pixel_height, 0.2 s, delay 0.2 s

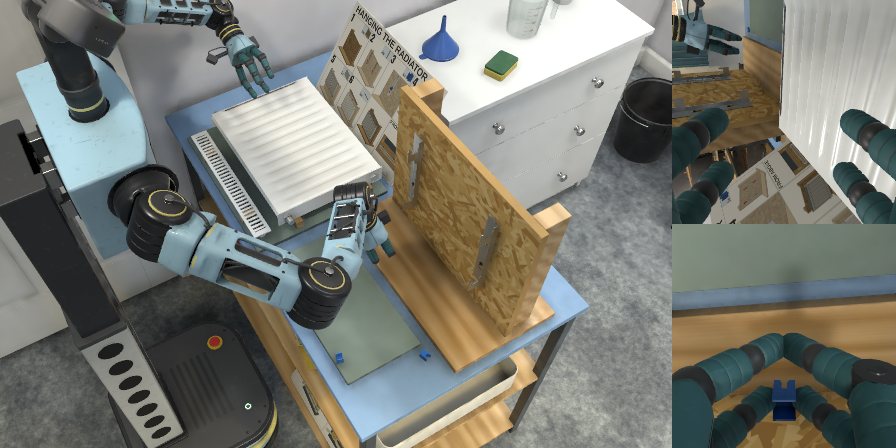R 71 1295 884, 27 96 9, -42 3 91, 0, tips 19 -6 130, 19 5 131, -19 12 130, -19 -12 130. L -213 1194 1332, 51 44 -74, -25 90 36, 64, tips 19 40 131, 19 -40 131, -19 -40 131, -19 40 131. Base. Camera 1415, -2 80 60, 100 2 0

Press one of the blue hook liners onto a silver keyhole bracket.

R393199167505489497500t500509496i500484492m500486494r500514494 L260083221500500500501i500500500m500500500r500500500 B500500500
